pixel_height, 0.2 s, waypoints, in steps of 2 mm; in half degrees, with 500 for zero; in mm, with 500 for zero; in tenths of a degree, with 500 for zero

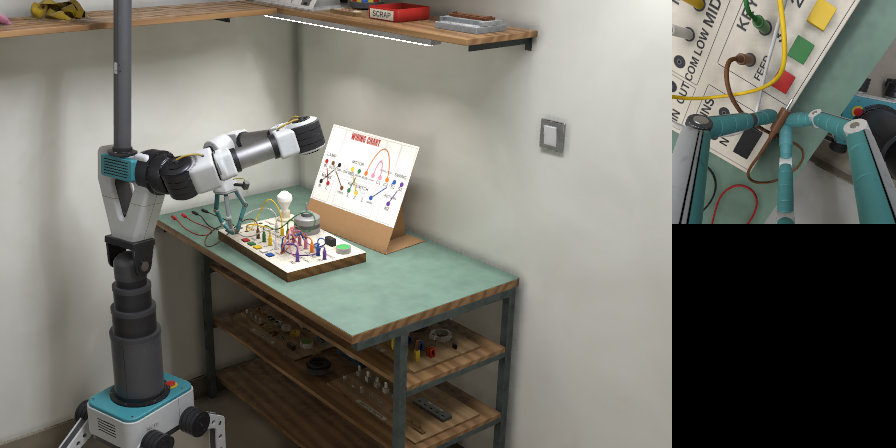R -346 1048 2839, 11 99 8, -81 14 -56, 7, tips 0 -15 199, 6 5 198, -4 5 199. Base. Camera 1935, 0 34 94, 100 0 0

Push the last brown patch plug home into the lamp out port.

R232229444500500500494t500510497i492493496m508492496 B500500500
